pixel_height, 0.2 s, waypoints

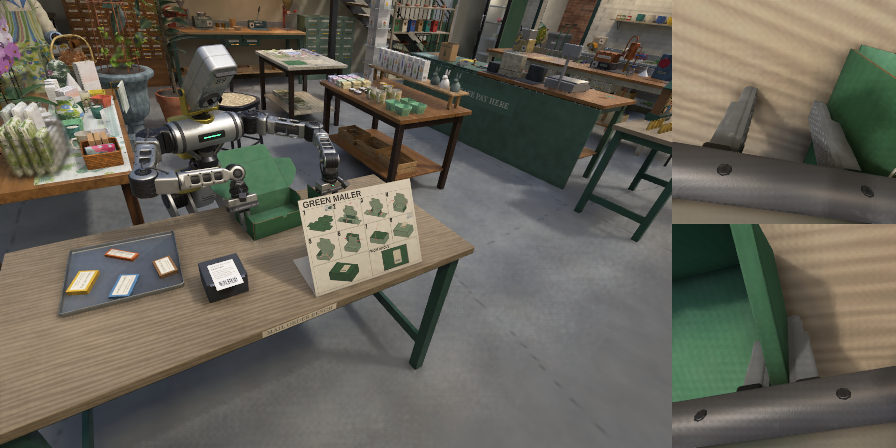R -283 783 1094, 19 94 -27, -81 0 -59, 9. L 21 794 1307, 0 100 0, -80 0 -60, 47. Base. Camera 806, 4 56 83, 100 -7 0

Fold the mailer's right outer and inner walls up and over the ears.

R246229012496500497495 L326204016495500506501 B500500500
